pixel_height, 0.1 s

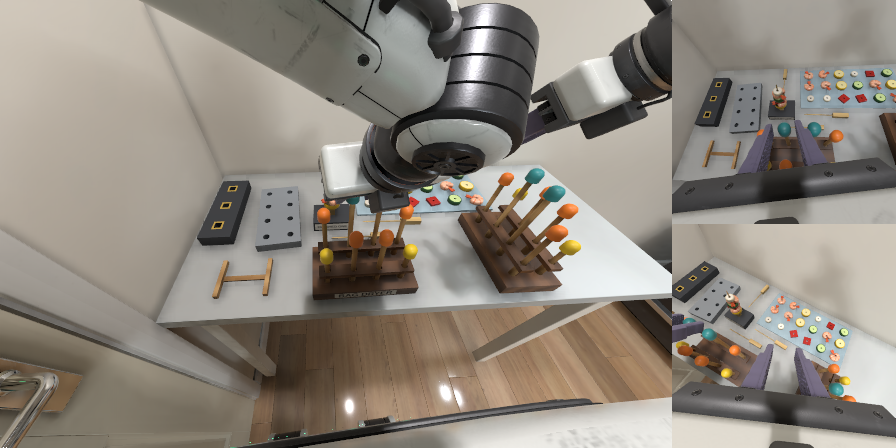R 249 196 343, -25 82 52, 90 0 43, 40. L 30 243 292, -14 77 63, 98 0 22, 40. Camera 459, 0 74 68, 100 0 0

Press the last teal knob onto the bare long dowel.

R483152262 L353192216500500500500
